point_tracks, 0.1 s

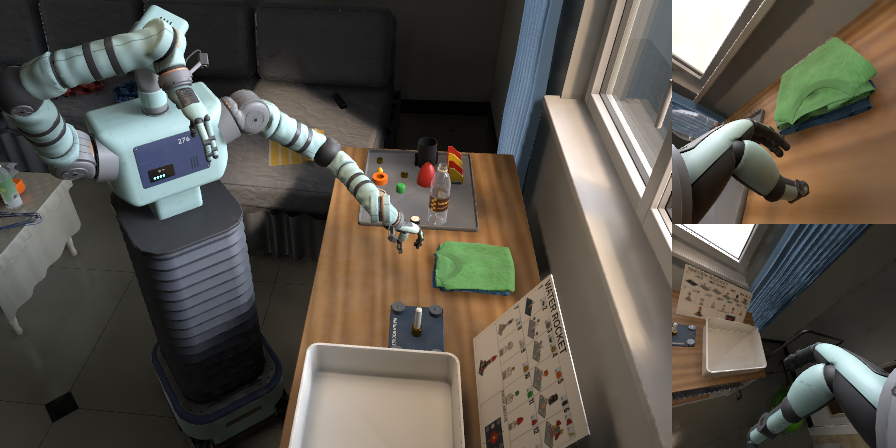R -265 -160 1147, 2 77 64, 54 53 -66, 81, tips 13 -10 103, 18 89 104, 3 90 105. L 223 72 1762, 3 77 64, -91 28 -30, 44, tips 13 -11 105, 18 -67 105, 4 -68 106. Base. Camera 1242, -2 -77 -63
0: (191.0, 87.1, 1.071)
1: (192.3, 131.9, 1.180)
2: (211.8, 154.0, 1.114)
3: (0.013, -0.010, 0.103)
4: (0.018, 0.089, 0.104)
5: (0.003, 0.090, 0.105)
10: (410.3, 216.2, 1.685)
11: (398.8, 249.7, 1.753)
12: (417.2, 243.5, 1.772)
13: (0.013, -0.011, 0.105)
14: (0.018, -0.067, 0.105)
15: (0.004, -0.068, 0.106)
base: (0.000, 0.000, 0.000)

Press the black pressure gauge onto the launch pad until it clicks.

0: (191.2, 87.0, 1.071)
1: (192.5, 131.8, 1.180)
2: (211.9, 153.9, 1.114)
10: (412.8, 204.5, 1.729)
11: (401.6, 238.0, 1.795)
12: (419.0, 231.4, 1.817)
13: (0.013, -0.010, 0.105)
